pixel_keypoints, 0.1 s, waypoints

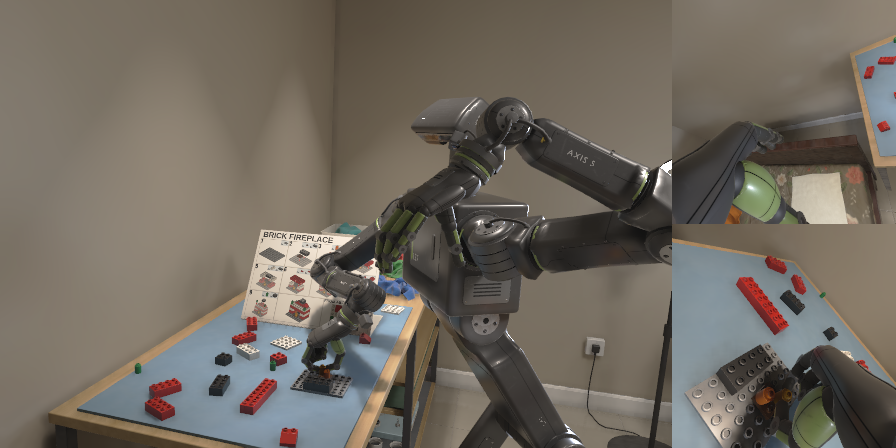R -35 362 1292, -6 98 20, -100 -4 -8, 4, tips 18 33 106, 18 59 108, 6 45 63, -10 43 56, -22 42 51. L 122 53 762, -3 98 18, 97 -1 23, 96, tips 15 12 123, 21 -106 124, 4 -106 125, -13 -107 122, -28 -104 102. Base. Camera 1410, 3 -98 -18

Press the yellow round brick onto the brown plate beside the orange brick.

R488654502489723502482723502t501508496i502490495m500500500r501499500l501500500 L588429500 B500500500
